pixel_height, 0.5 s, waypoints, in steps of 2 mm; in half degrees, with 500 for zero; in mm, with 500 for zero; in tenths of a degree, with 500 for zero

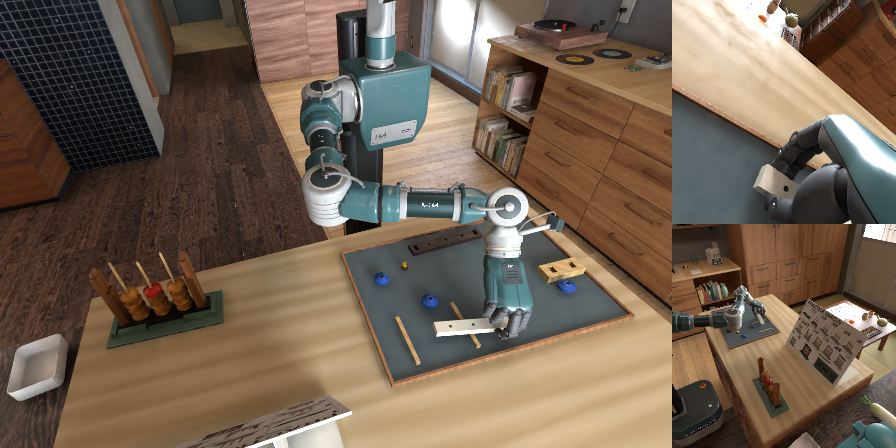R 276 616 429, -10 99 -1, 8 0 -100, 19, tips 15 30 124, 24 63 126, 6 64 125, -10 40 59, -21 40 53. Base. Camera 1444, -4 64 77, 100 6 0

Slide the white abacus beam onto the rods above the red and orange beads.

R501315422500500500485t501511497i499495498m500494497r500502497l500501498
